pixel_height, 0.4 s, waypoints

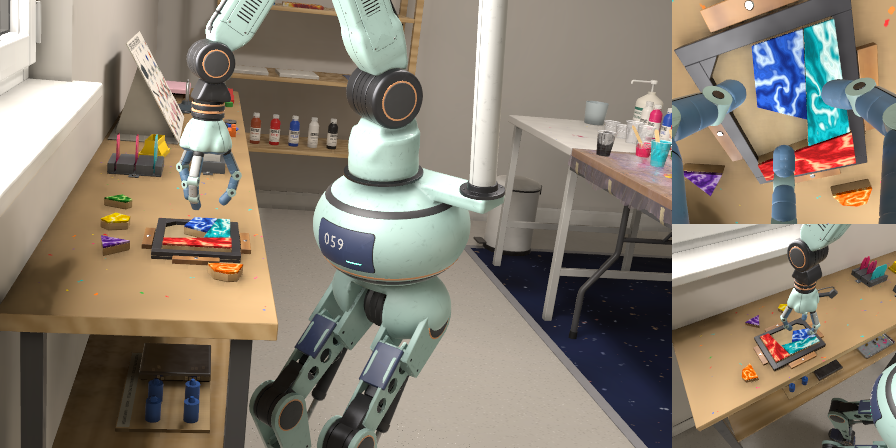R -206 422 1551, 0 100 0, 76 0 -65, 60, tips 0 -38 147, 33 19 147, -32 19 146. Base. Camera 499, 3 28 96, 100 -10 0

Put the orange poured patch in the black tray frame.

R202196076500500500555t500465502i530517502m471517502 B500500500
